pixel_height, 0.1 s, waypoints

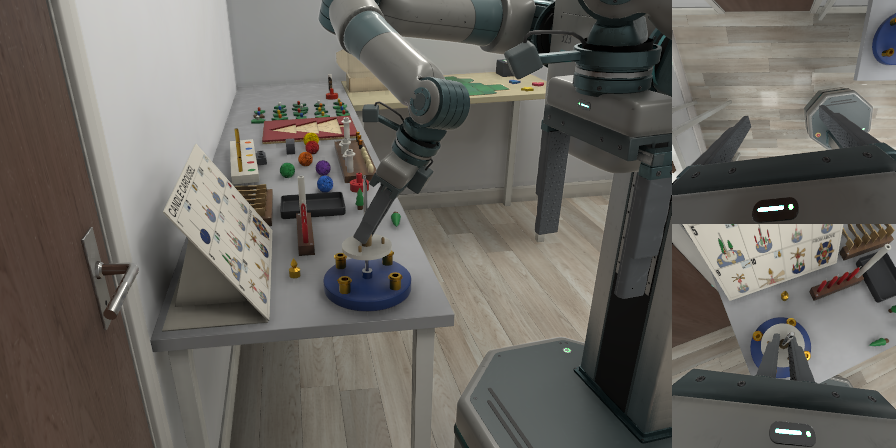R 33 427 882, -42 88 21, 44 0 90, 17. L 243 281 518, 0 100 0, -22 0 97, 128. Base. Camera 541, -2 42 91, 100 4 0

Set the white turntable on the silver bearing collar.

R365252073499498500483 L584249260500500500500 B501500500
